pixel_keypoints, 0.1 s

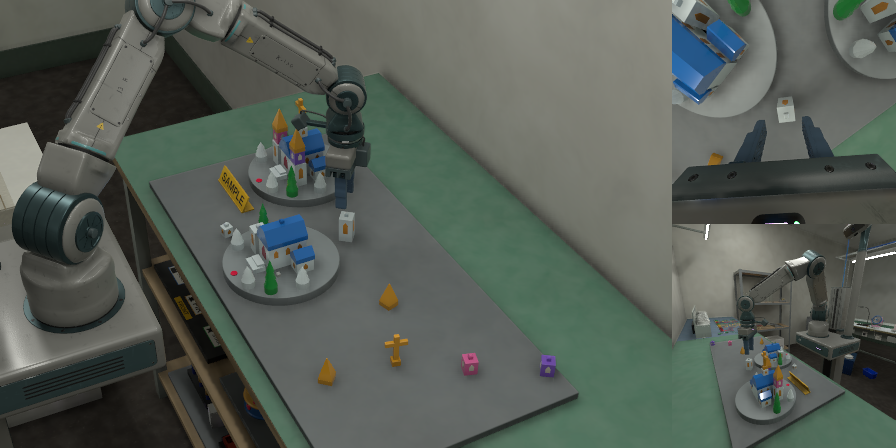R 16 -56 1902, 0 80 60, 24 -59 77, 44. Base. Camera 2052, 0 -79 -61

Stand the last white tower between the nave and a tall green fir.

R510385506507480506514450506 B500500500
